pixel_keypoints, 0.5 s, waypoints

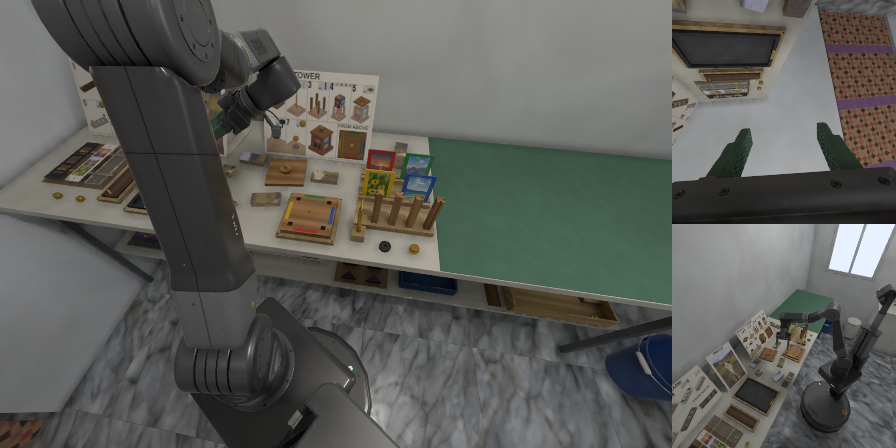R -320 -233 625, -87 40 28, 14 76 -64, 71. Camera 646, 0 -59 -80

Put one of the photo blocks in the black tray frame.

R471332599450366642447392655
